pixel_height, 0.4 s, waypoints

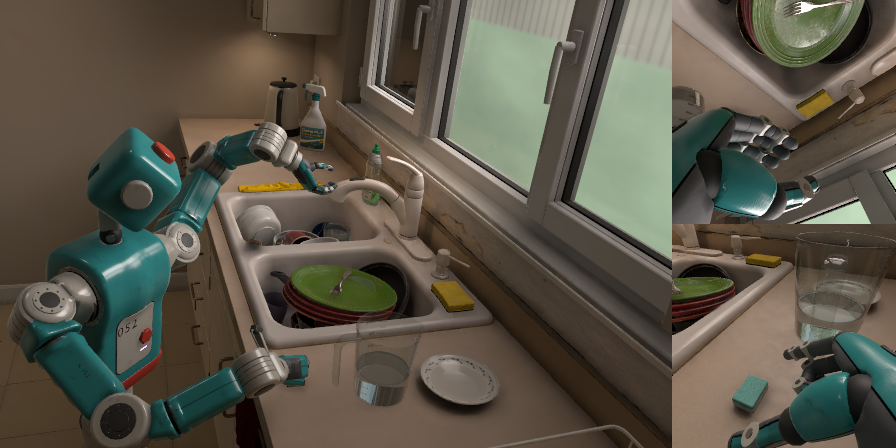R -24 689 884, -21 64 74, 96 0 27, 43, tips 10 -5 82, 10 66 83, 5 29 49, -7 26 44, -14 26 39. L 27 434 1193, 87 2 49, -11 -97 22, 22, tips 10 -15 82, 14 -47 83, 3 -47 83, -8 -47 80, -19 -49 72. Camera 768, 4 41 91, 100 -9 0

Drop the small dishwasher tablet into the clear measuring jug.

R295370040500507500481t500510501i500489501m500500500r500500499l500500500 L329176333500500500501t500500500i500500500m500500500r500501500l500500500
